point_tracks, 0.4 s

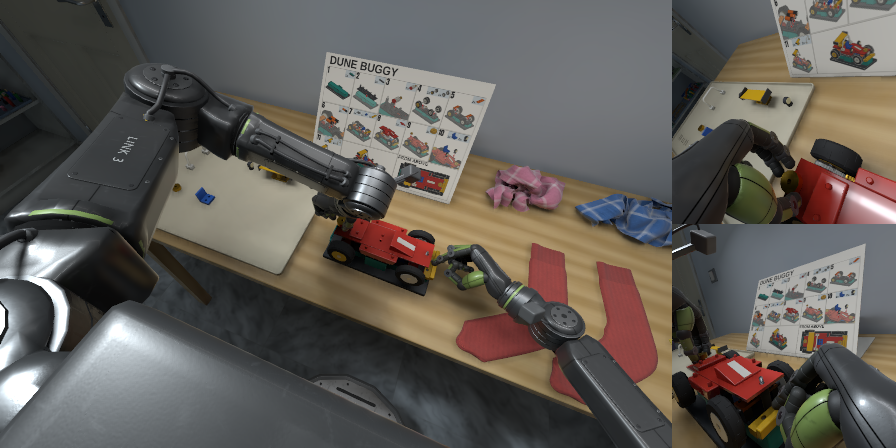R 218 85 626, -80 8 59, 8 -97 23, 0, tips 21 44 80, 17 48 124, 6 43 75, -10 40 66, -22 39 60. L 11 -9 646, 1 59 81, 51 70 -51, 24, tips 14 -27 124, 24 -67 125, 6 -65 125, -10 -40 62, -22 -40 56. Base. Head 22 55. Camera 624, 0 -58 -82
0: (499.9, 262.7, 0.556)
1: (436.4, 267.0, 0.624)
2: (436.4, 257.7, 0.629)
3: (0.021, 0.044, 0.080)
4: (0.017, 0.048, 0.124)
5: (0.006, 0.043, 0.075)
6: (-0.010, 0.040, 0.066)
7: (-0.022, 0.039, 0.060)
10: (340.6, 180.7, 0.549)
11: (345.2, 225.7, 0.635)
12: (335.1, 212.1, 0.657)
13: (0.014, -0.027, 0.124)
14: (0.024, -0.067, 0.125)
15: (0.006, -0.065, 0.125)
16: (-0.010, -0.040, 0.062)
17: (-0.022, -0.040, 0.056)
base: (0.000, 0.000, 0.000)
head: (0.388, 0.955)

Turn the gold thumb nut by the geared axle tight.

0: (499.2, 264.2, 0.559)
1: (436.2, 268.7, 0.628)
2: (436.2, 259.4, 0.633)
4: (0.017, 0.046, 0.124)
5: (0.006, 0.044, 0.075)
10: (341.8, 181.3, 0.549)
11: (343.0, 222.7, 0.641)
12: (338.4, 215.7, 0.652)
13: (0.016, -0.042, 0.120)
14: (0.023, -0.060, 0.123)
15: (0.006, -0.061, 0.123)
17: (-0.020, -0.039, 0.055)
base: (0.000, 0.000, -0.001)
